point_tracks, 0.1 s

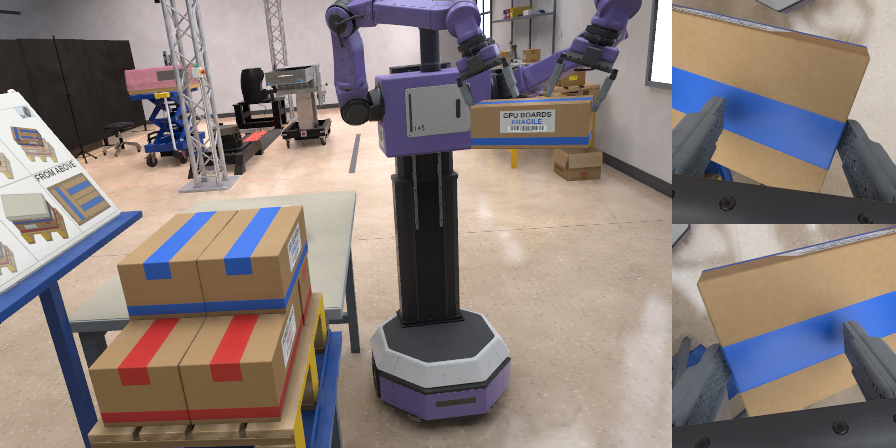R 381 -298 1266, 39 91 13, 79 -26 -56, 94. L 536 -285 1183, -22 85 47, 85 41 -33, 94. Base. Camera 565, -9 -94 -32
0: (474.8, 52.5, 1.250)
1: (470.5, 108.8, 1.297)
2: (515.6, 90.3, 1.234)
10: (596.5, 43.0, 1.126)
11: (597.7, 105.2, 1.164)
12: (547.2, 88.7, 1.201)
base: (0.000, 0.000, 0.000)

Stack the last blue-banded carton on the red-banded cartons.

0: (475.6, 51.6, 1.250)
1: (473.5, 108.0, 1.295)
2: (518.1, 87.6, 1.231)
10: (593.1, 42.9, 1.129)
11: (591.8, 105.3, 1.169)
12: (542.6, 86.9, 1.205)
base: (0.008, 0.000, 0.023)
